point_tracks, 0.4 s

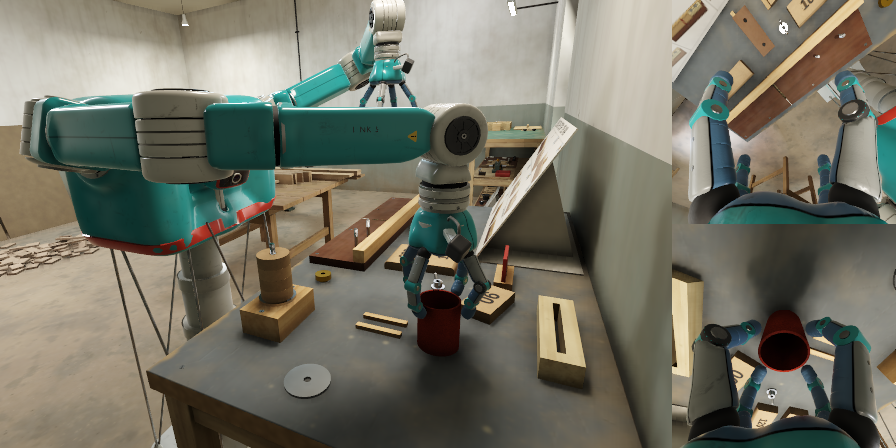R 138 99 489, 5 95 31, -64 -21 74, 66, tips 0 -41 123, 39 0 123, 0 39 123, -39 0 123. L 124 -254 878, 5 95 31, -39 30 -87, 126, tips 0 73 123, 73 0 123, 0 -73 123, -73 0 123. Base. Camera 319, -5 -95 -30
0: (442.1, 210.7, 0.452)
1: (467.7, 309.5, 0.457)
2: (412.7, 286.3, 0.521)
3: (0.000, -0.041, 0.123)
4: (0.039, 0.000, 0.123)
5: (0.000, 0.039, 0.123)
6: (-0.039, 0.000, 0.123)
10: (386.3, 62.4, 0.841)
11: (378.0, 118.5, 0.814)
12: (394.1, 115.3, 0.942)
13: (0.000, 0.073, 0.123)
14: (0.073, 0.000, 0.123)
15: (0.000, -0.073, 0.123)
16: (-0.073, 0.000, 0.123)
base: (0.000, 0.000, 0.000)

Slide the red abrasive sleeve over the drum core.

0: (441.0, 227.2, 0.458)
1: (467.3, 324.9, 0.462)
2: (411.4, 299.5, 0.528)
4: (0.041, 0.000, 0.123)
5: (0.000, 0.041, 0.124)
6: (-0.041, 0.000, 0.124)
10: (386.3, 62.3, 0.841)
11: (377.9, 118.4, 0.814)
12: (394.1, 115.3, 0.942)
